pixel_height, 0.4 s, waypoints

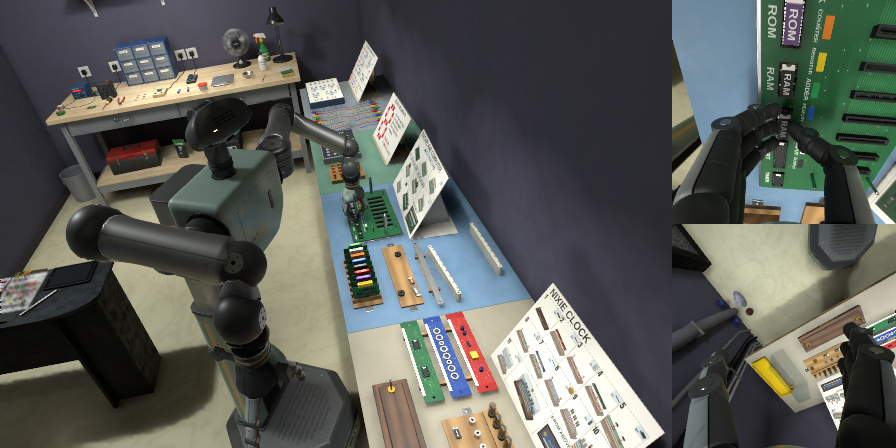R -211 737 473, 0 100 0, 34 0 94, 126, tips 0 -75 145, 23 74 147, 0 74 147, -23 74 147. L -67 1150 1602, -2 100 0, 99 2 14, 11, tips 0 14 144, 23 -12 146, 0 -14 146, -23 -12 147. Base. Camera 1188, -8 59 80, 99 13 0

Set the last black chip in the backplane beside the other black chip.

R272405452 L355216031502500499498t500499500i500500501m500501500r500500499 B500500500
